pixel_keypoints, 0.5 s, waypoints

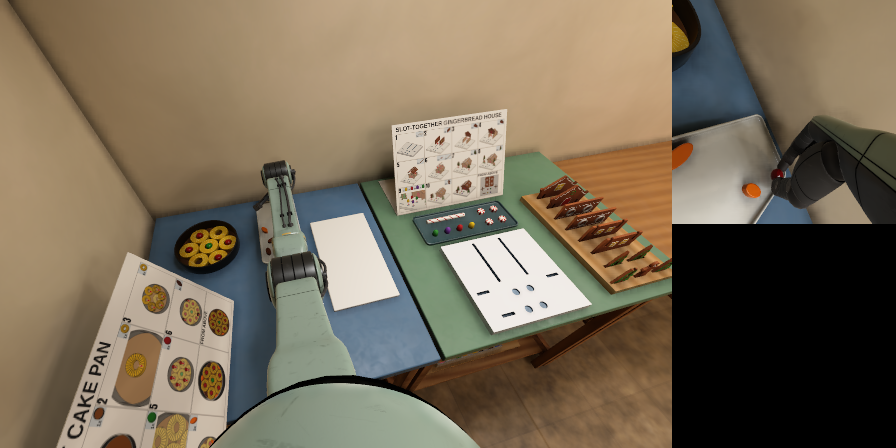R -174 -84 1057, 29 47 83, -58 -61 55, 2, tips 19 40 148, 22 71 150, 8 52 83, -13 48 73. Base. Camera 766, 0 -67 -74

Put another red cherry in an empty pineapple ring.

R417429455437461462435459457t501510497i501490497m500500494r500501496 B500500500
